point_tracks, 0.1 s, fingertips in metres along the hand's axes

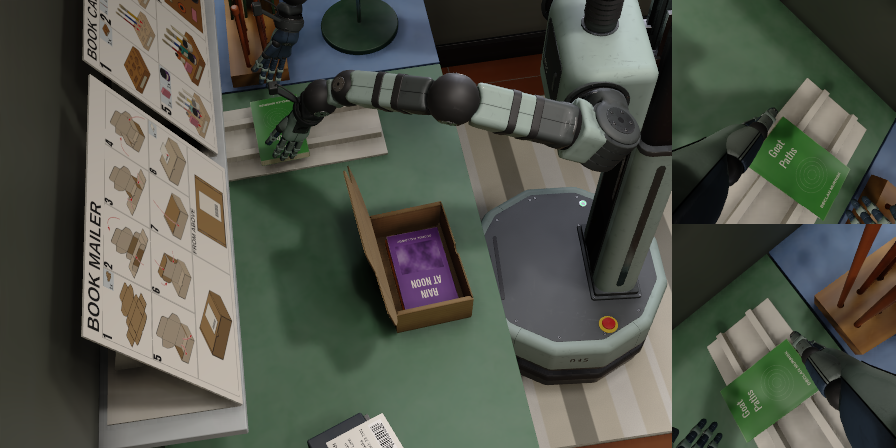R -131 -311 2043, 1 99 -13, -35 13 93, 25, tips 47 87 63, 22 120 81, 3 128 86, -15 122 82. L -112 -229 1987, -32 -42 85, 17 -91 -38, 25, tips 46 -87 63, 23 -121 81, 3 -128 86, -15 -122 82. Base. Camera 1653, -7 -55 -83
0: (274.8, 27.1, 2.059)
1: (278.0, 77.3, 2.023)
2: (272.0, 82.9, 2.064)
3 thumb: (0.047, 0.087, 0.063)
4 index: (0.022, 0.120, 0.081)
5 middle: (0.003, 0.128, 0.086)
6 ring: (-0.015, 0.122, 0.082)
10: (298.0, 134.3, 1.885)
11: (283.6, 104.9, 1.978)
12: (280.4, 125.2, 1.995)
13 thumb: (0.046, -0.087, 0.063)
14 index: (0.023, -0.121, 0.081)
15 middle: (0.003, -0.128, 0.086)
16 ring: (-0.015, -0.122, 0.082)
base: (0.000, 0.000, 0.000)

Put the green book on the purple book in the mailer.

0: (274.4, 28.4, 2.062)
1: (277.5, 78.6, 2.026)
2: (271.5, 84.1, 2.067)
10: (297.7, 135.5, 1.888)
11: (283.3, 106.0, 1.981)
12: (280.1, 126.3, 1.999)
15 middle: (0.003, -0.129, 0.086)
16 ring: (-0.014, -0.121, 0.083)
